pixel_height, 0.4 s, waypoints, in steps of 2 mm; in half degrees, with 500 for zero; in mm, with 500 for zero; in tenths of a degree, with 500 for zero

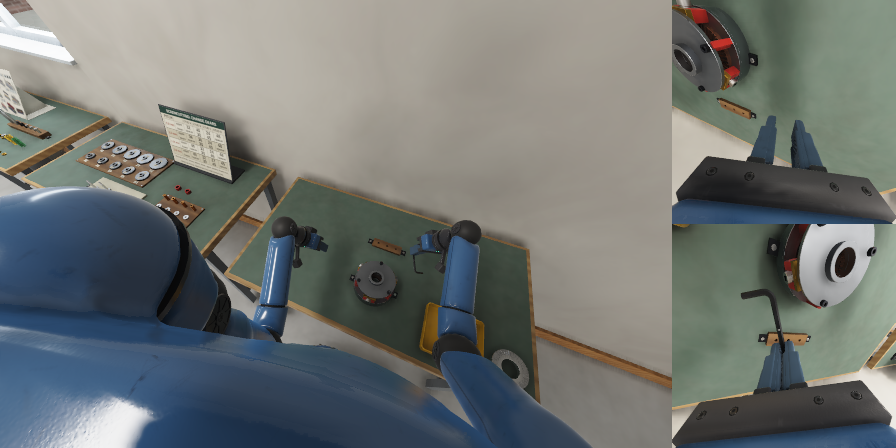R 292 737 396, -34 91 24, -94 -33 -5, 6. L -56 750 420, 44 87 21, -85 33 41, 24. Base. Camera 1759, 0 82 58, 100 0 0

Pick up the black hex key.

R387248521505498528494 L349254516491497467500 B500500500
